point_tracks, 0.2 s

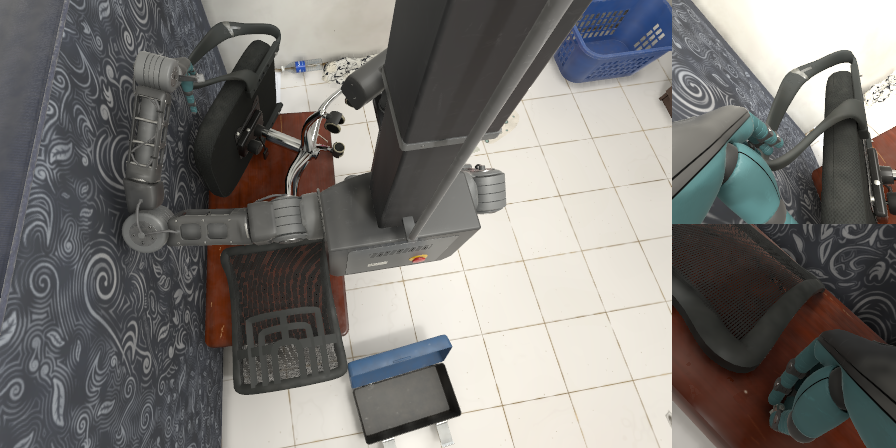R -35 -14 1551, -2 35 94, -94 30 -13, 3, tips 15 37 124, 24 56 126, 6 54 125, -10 41 58. L -388 -359 1057, -1 34 94, 16 93 -33, 96, tips 15 12 123, 21 -106 124, 4 -106 125, -13 -107 122. Base. Camera 1839, 1 -34 -94
0: (326.1, 207.8, 1.439)
1: (328.9, 218.6, 1.553)
2: (323.5, 220.3, 1.550)
3: (0.015, 0.037, 0.124)
4: (0.024, 0.056, 0.126)
5: (0.006, 0.054, 0.125)
6: (-0.010, 0.041, 0.058)
10: (175.1, 57.7, 0.944)
11: (192.6, 108.2, 1.037)
12: (191.0, 73.3, 1.076)
13: (0.015, 0.012, 0.123)
14: (0.021, -0.106, 0.124)
15: (0.004, -0.106, 0.125)
16: (-0.013, -0.107, 0.122)
base: (0.000, 0.000, 0.000)

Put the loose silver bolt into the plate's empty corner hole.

0: (326.0, 207.3, 1.434)
1: (328.5, 218.3, 1.548)
2: (323.8, 219.8, 1.546)
3: (0.016, 0.046, 0.121)
4: (0.023, 0.051, 0.124)
5: (0.006, 0.051, 0.123)
10: (175.1, 57.8, 0.944)
11: (192.6, 108.3, 1.037)
12: (191.0, 73.3, 1.076)
